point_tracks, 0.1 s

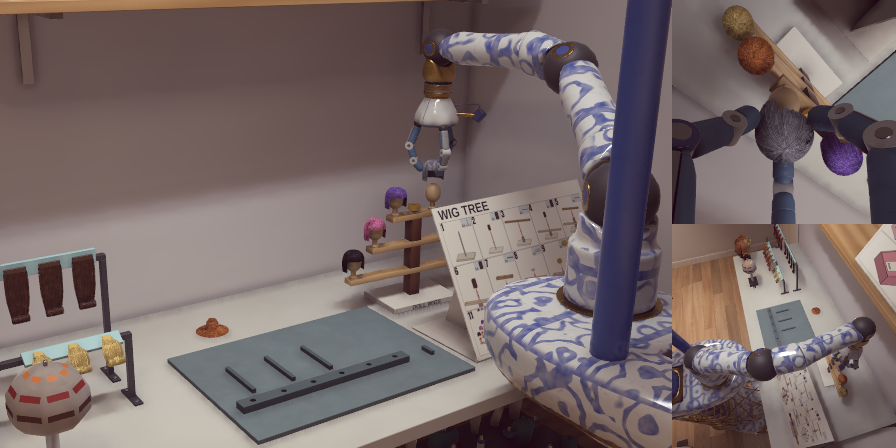R 210 -125 1888, -2 95 31, -69 22 -69, 41, tips 0 -29 146, 25 15 147, -25 14 147. Base. Camera 747, 1 -95 -30
0: (435.9, 109.3, 1.850)
1: (441.6, 162.3, 1.909)
2: (424.1, 167.2, 1.866)
3: (0.000, -0.029, 0.146)
4: (0.025, 0.015, 0.147)
5: (-0.025, 0.014, 0.147)
base: (0.000, 0.000, 0.000)

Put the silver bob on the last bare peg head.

0: (435.8, 109.9, 1.850)
1: (439.5, 163.4, 1.904)
2: (426.2, 167.2, 1.872)
3: (0.000, -0.024, 0.145)
4: (0.019, 0.011, 0.145)
5: (-0.018, 0.011, 0.145)
